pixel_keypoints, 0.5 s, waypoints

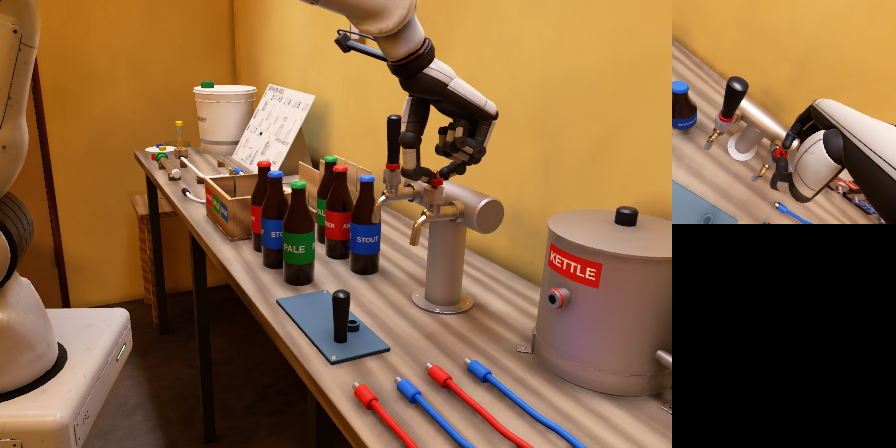R 156 -62 919, -2 95 32, 87 -14 48, 8, tips 24 44 155, 26 83 156, 9 64 90, -14 60 80, -31 59 72. Base. Camera 467, 1 -95 -31

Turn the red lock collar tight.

R605321499592440505606440491t501506498i501495498m500500499r499501499l501499501 B499500500
